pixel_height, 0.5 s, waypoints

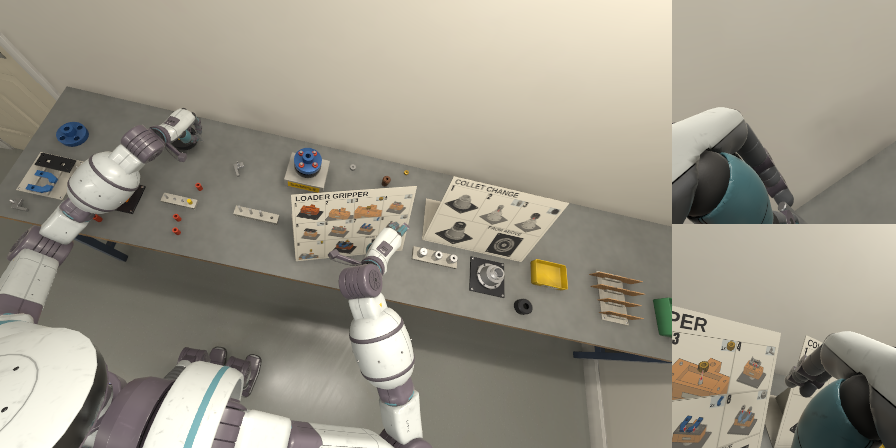R 253 923 291, 23 94 26, 63 -35 69, 119, tips 21 -14 152, 30 130 154, 6 130 155. L -390 983 697, 9 94 32, -26 33 -91, 0, tips 21 -45 153, 24 -70 155, 9 -56 79. Base. Camera 1169, 10 93 35, 99 -11 0

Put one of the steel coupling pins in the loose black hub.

R382243246t500500500i500500500m500500500 L170112154479470505501t501493498i501507498m500500500 B500500500
